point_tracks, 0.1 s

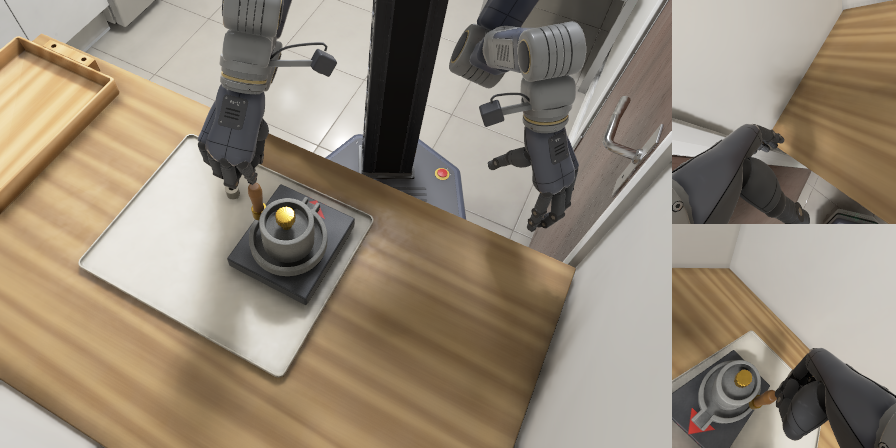R -125 -68 795, -1 50 87, -30 82 -48, 0, tips 23 45 81, 17 47 124, 6 44 75, -10 40 67, -23 38 61. L 283 -48 862, -18 35 92, -51 -83 22, 96, tips 15 11 123, 21 -104 125, 4 -104 126, -13 -105 122, -28 -103 103. Base. Camera 834, 1 -50 -87
0: (237.5, 121.6, 0.691)
1: (251.8, 170.8, 0.800)
2: (246.6, 181.6, 0.790)
3: (0.023, 0.045, 0.081)
4: (0.017, 0.047, 0.124)
5: (0.006, 0.044, 0.075)
6: (-0.010, 0.040, 0.067)
7: (-0.023, 0.038, 0.061)
10: (556.4, 158.0, 0.752)
11: (493.3, 163.1, 0.875)
12: (535.9, 223.4, 0.850)
13: (0.015, 0.011, 0.123)
14: (0.021, -0.104, 0.125)
15: (0.004, -0.104, 0.126)
16: (-0.013, -0.105, 0.122)
17: (-0.028, -0.103, 0.103)
base: (0.000, 0.000, 0.000)

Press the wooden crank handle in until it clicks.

0: (236.7, 124.6, 0.695)
1: (252.0, 172.8, 0.804)
2: (246.9, 183.5, 0.794)
3: (0.021, 0.044, 0.080)
4: (0.017, 0.048, 0.124)
6: (-0.010, 0.040, 0.066)
7: (-0.023, 0.039, 0.060)
10: (556.3, 158.0, 0.752)
11: (493.2, 163.1, 0.875)
12: (535.8, 223.5, 0.850)
13: (0.015, 0.010, 0.124)
16: (-0.013, -0.104, 0.122)
